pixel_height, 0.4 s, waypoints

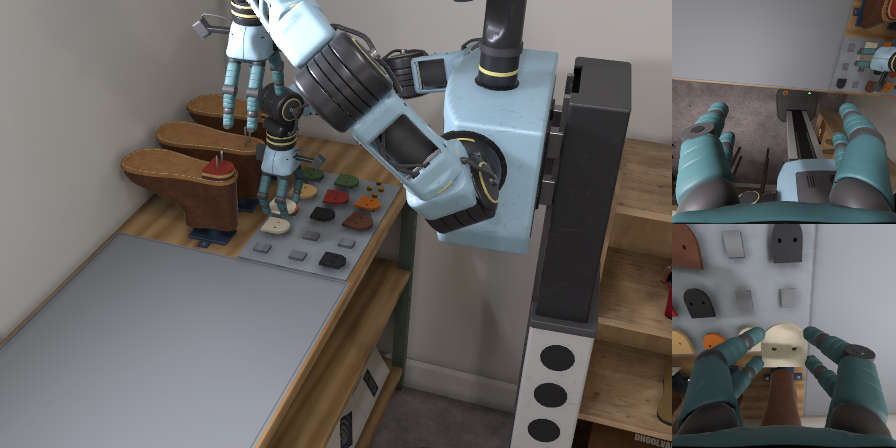R -92 970 1606, -1 100 0, -36 0 -93, 38, tips 19 -27 131, 19 28 131, -19 31 131, -19 -31 131. L -113 604 1292, 0 100 0, 26 0 97, 112, tips 19 66 131, 19 -66 131, -19 -66 131, -19 66 131. Base. Camera 1088, 1 54 84, 100 -2 0

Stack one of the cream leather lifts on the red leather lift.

R253154211500497500485t500507499i500487497m500486497r500514497 L254102484 B500500500
